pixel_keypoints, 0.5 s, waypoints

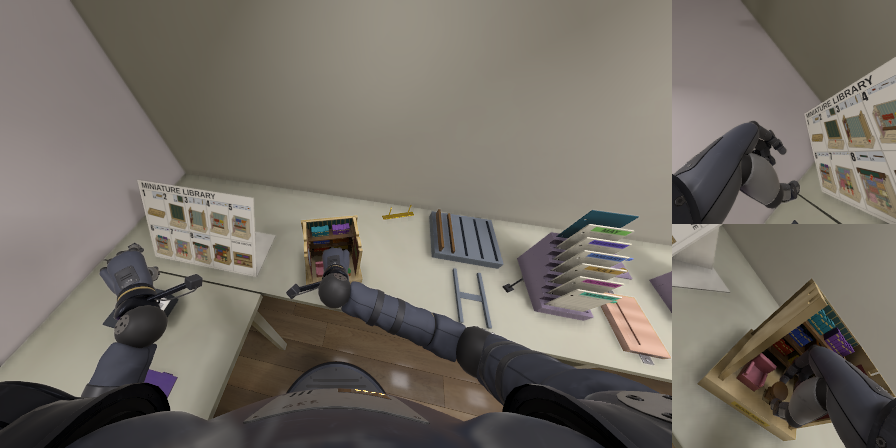R -5 141 711, 14 44 89, -14 -88 45, 13, tips 15 26 124, 15 65 125, 6 44 67, -10 41 59, -21 41 53. L -477 91 566, -45 1 89, 45 86 22, 28, tips 14 -18 124, 15 -76 126, 6 -44 74, -10 -40 66, -21 -39 60. Base. Head 0 52. Camera 722, 0 -61 -79

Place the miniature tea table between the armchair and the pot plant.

R490549501497571506497562497t500505499i501495499m500500500r499500501l501499501 L294564499316562499307542501t500500500i500500500m500500500r500500500l500499499 B500500500
